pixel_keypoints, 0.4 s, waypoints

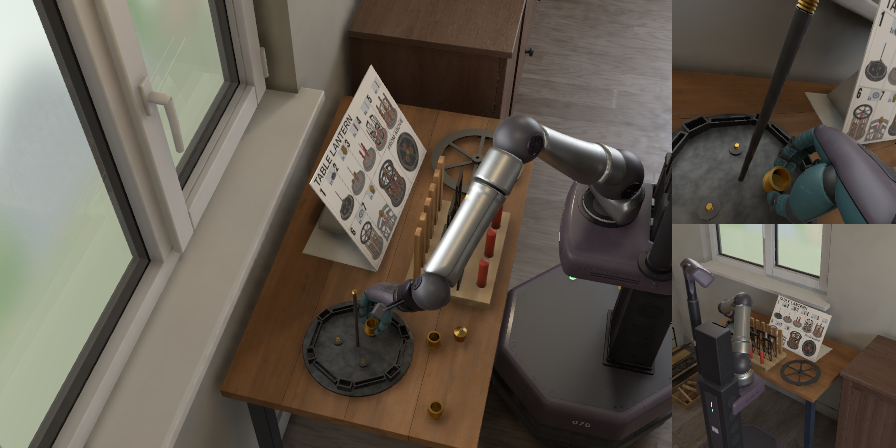R 81 220 1879, -16 74 66, -55 -62 56, 26, tips 15 25 125, 24 66 126, 6 66 126, -10 41 66, -21 39 60. Base. Camera 1631, -5 -64 -77

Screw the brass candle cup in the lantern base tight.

R546591500538653502531640497t502521493i499490497m500491496r500500497l500500497 B500500500
